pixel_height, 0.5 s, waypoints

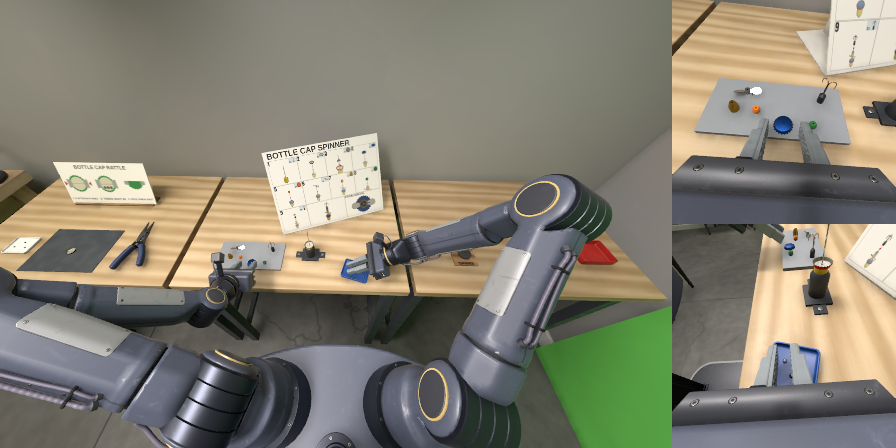R 50 652 358, -81 58 0, 0 0 100, 15. L -289 641 362, 2 58 81, 100 0 -2, 38. Base. Camera 685, 0 77 64, 100 0 0

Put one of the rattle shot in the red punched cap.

R350269020 L246264044 B500500500
